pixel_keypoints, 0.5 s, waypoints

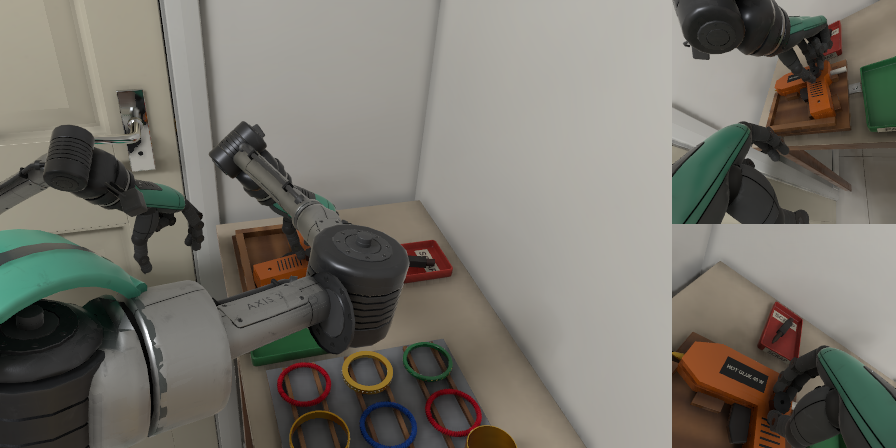R -39 46 967, -3 82 57, 100 -3 9, 18, tips 16 31 124, 23 64 125, 5 63 125, -11 42 57, -22 42 52. L -248 42 899, -3 81 58, -67 41 -62, 66, tips 15 -6 124, 24 -88 125, 7 -87 125, -10 -40 66, -21 -39 59. Base. Camera 659, 3 -81 -58

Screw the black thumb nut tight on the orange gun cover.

R478447502469553485483531516t500496500i500503500m500504500r500500500l501499500 L323438500308561498359521501t500500500i500500500m500499500r500500499l500500500 B500500500
